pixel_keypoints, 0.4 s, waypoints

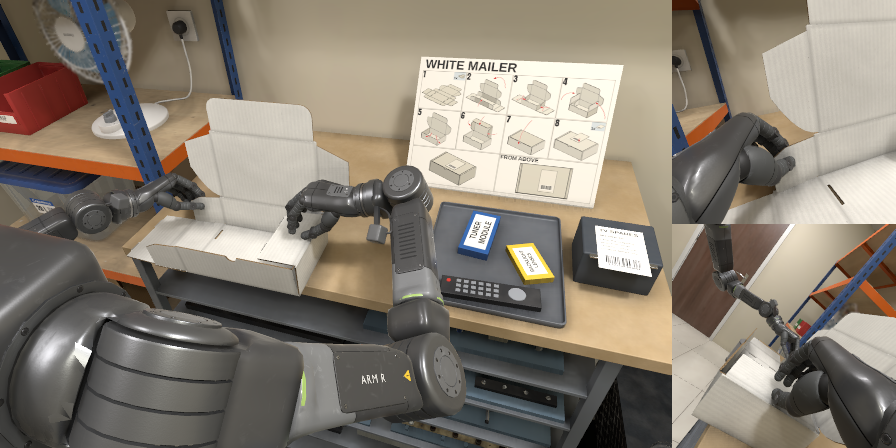R -67 11 833, -49 56 66, -82 -55 -15, 9, tips 15 34 124, 21 59 126, 4 59 125, -12 59 121, -28 61 110. L -308 -44 1000, 73 40 56, -24 91 -33, 0, tips 19 -45 123, 21 -59 125, 6 -52 125, -12 -48 120, -28 -53 110. Base. Camera 1470, -7 -78 -62

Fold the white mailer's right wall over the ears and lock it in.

R476438501477518498452503507t498480502i500501499m500502500r500502500l500502500 L310441495362478498364466497t494474486i499519492m499510494r500503499l500500500 B500500500
